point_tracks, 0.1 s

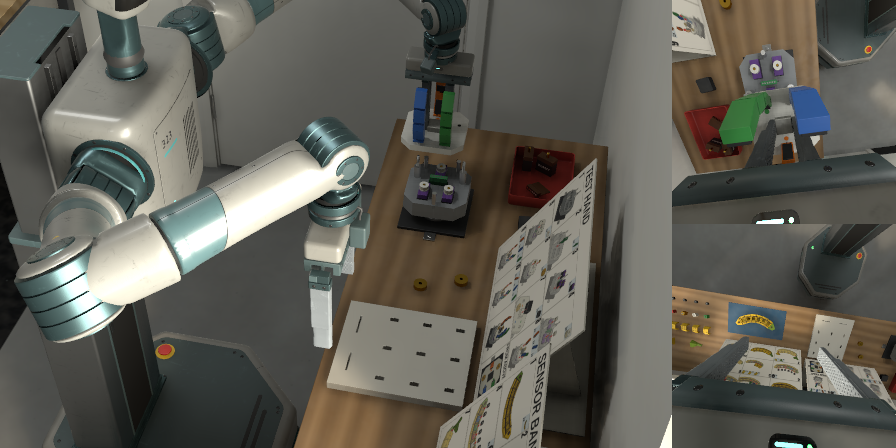R -2 105 1381, 1 73 68, 22 -67 71, 128. L 205 -207 2075, 1 73 69, -97 -15 17, 29. Base. Camera 1435, -1 -73 -68
0: (332.5, 236.5, 1.299)
1: (321.0, 340.4, 1.329)
2: (344.9, 262.0, 1.434)
10: (438.3, 74.0, 1.993)
11: (422.9, 120.8, 2.079)
12: (446.7, 123.9, 2.071)
base: (0.000, 0.000, 0.000)

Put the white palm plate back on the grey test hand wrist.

0: (332.5, 236.6, 1.299)
1: (320.9, 340.5, 1.329)
2: (344.8, 262.1, 1.434)
10: (442.0, 92.1, 1.948)
11: (433.3, 140.2, 2.032)
12: (443.1, 141.6, 2.029)
